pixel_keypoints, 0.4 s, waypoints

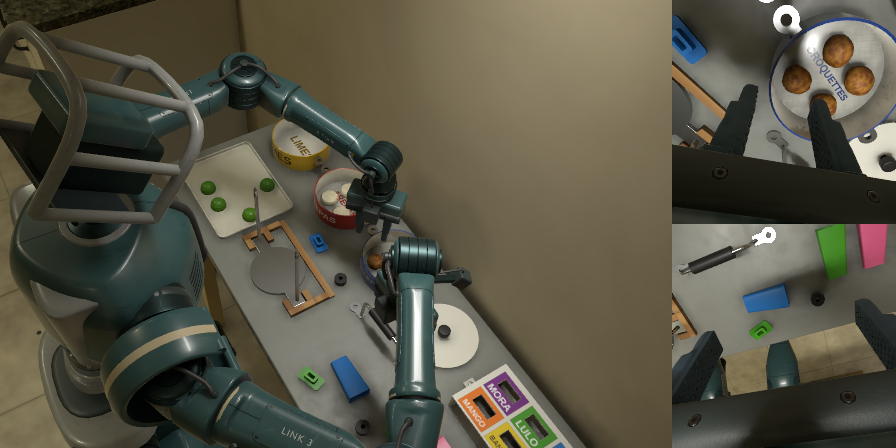R 103 175 1087, -4 60 80, 45 72 -53, 110. L 75 13 1370, -4 60 80, 94 30 -18, 43. Base. Camera 1214, 4 -60 -80

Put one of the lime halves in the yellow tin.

R570600500 L540453500 B494548484
